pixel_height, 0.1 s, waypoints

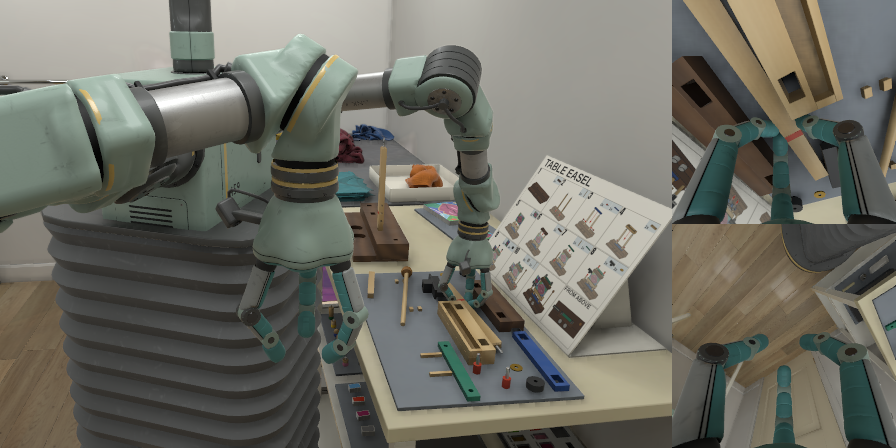R -26 293 491, 0 100 0, 87 0 49, 42, tips 0 -29 147, 25 15 146, -25 15 146. L 281 548 1081, -1 100 0, -98 -1 -19, 16, tips 0 22 146, 8 -10 142, -8 -10 142. Base. Camera 571, 1 33 94, 100 -2 0

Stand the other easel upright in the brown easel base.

R304339277500498500499t500500500i500499500m502499500 L464301023500501500485t500485493i493509495m506509495 B501499500
